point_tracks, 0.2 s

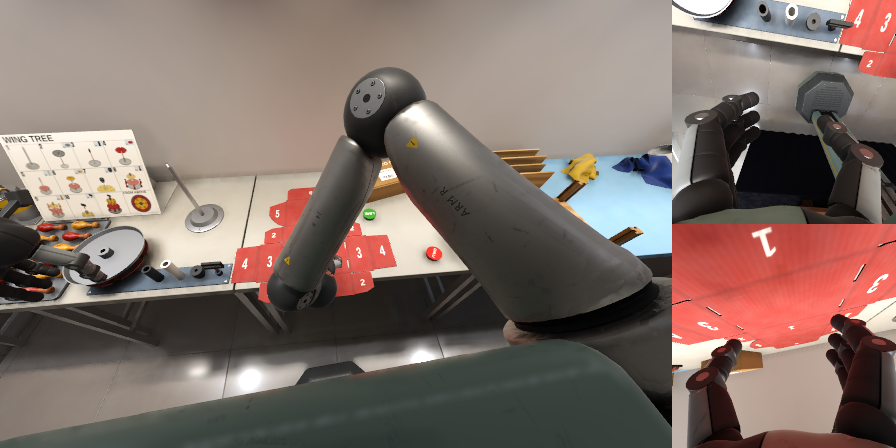R -57 100 659, -9 -9 99, -99 -8 -9, 103, tips 0 -61 147, 23 60 147, 0 60 147, -23 60 147. L -469 95 386, 0 62 78, 99 -12 9, 68, tips 0 49 145, 23 -36 147, 0 -36 147, -23 -36 147. Base. Head -9 52. Camera 662, 0 -62 -78
0: (315.9, 268.9, 0.540)
1: (336.5, 258.2, 0.665)
2: (294.6, 255.5, 0.653)
3: (0.000, -0.061, 0.147)
4: (0.023, 0.060, 0.147)
5: (0.000, 0.060, 0.147)
6: (-0.023, 0.060, 0.147)
10: (-25.2, 238.9, 0.291)
11: (90.5, 274.7, 0.390)
12: (34.3, 281.9, 0.381)
13: (0.000, 0.049, 0.145)
14: (0.023, -0.036, 0.147)
15: (0.000, -0.036, 0.147)
16: (-0.023, -0.036, 0.147)
base: (0.000, 0.000, 0.000)
head: (-0.150, 0.901)

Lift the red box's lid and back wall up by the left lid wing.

0: (317.5, 276.7, 0.569)
1: (338.1, 264.5, 0.694)
2: (295.8, 261.7, 0.681)
3: (0.000, -0.065, 0.145)
4: (0.023, 0.063, 0.147)
5: (0.000, 0.063, 0.147)
6: (-0.023, 0.063, 0.147)
10: (-24.4, 238.0, 0.292)
11: (84.7, 274.9, 0.389)
12: (41.3, 280.4, 0.382)
13: (0.000, 0.039, 0.145)
14: (0.023, -0.024, 0.147)
15: (0.000, -0.024, 0.147)
16: (-0.023, -0.024, 0.147)
base: (0.000, 0.000, 0.001)
head: (-0.148, 0.902)
